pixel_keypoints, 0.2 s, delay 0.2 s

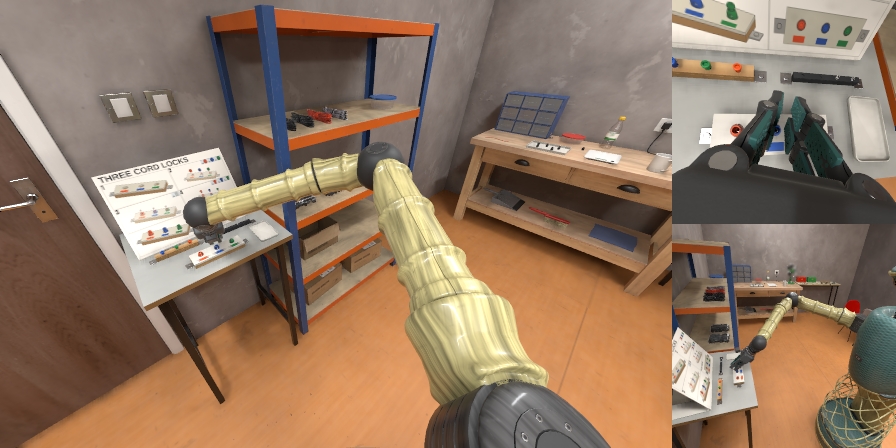R -428 41 886, -30 30 91, 89 -26 38, 14. Camera 606, 0 -82 -57

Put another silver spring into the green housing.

R382479557
